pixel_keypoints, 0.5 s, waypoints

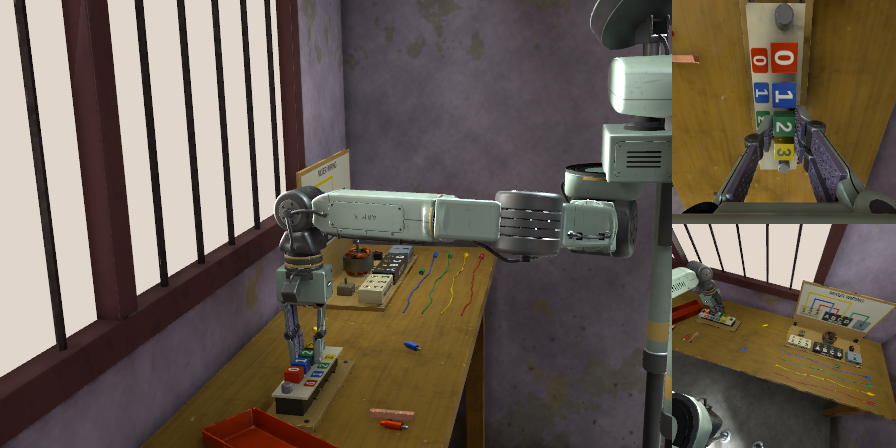R -48 215 1299, 3 98 21, -96 -3 27, 25. Base. Camera 556, -4 -98 -21

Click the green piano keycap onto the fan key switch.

R467584499487687498454683501 B500500500
